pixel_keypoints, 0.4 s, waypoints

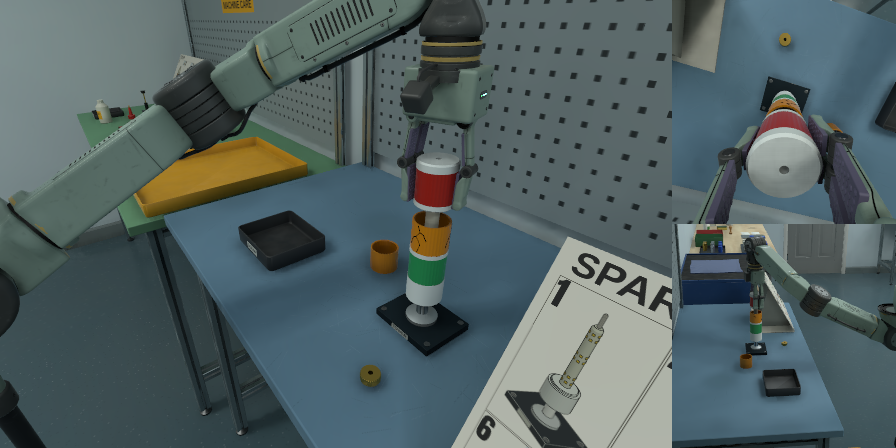R 128 -45 493, 3 88 48, -78 -28 56, 51. Base. Camera 429, -2 -87 -49

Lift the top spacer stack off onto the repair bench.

R612227441629396449579382448 B499500500
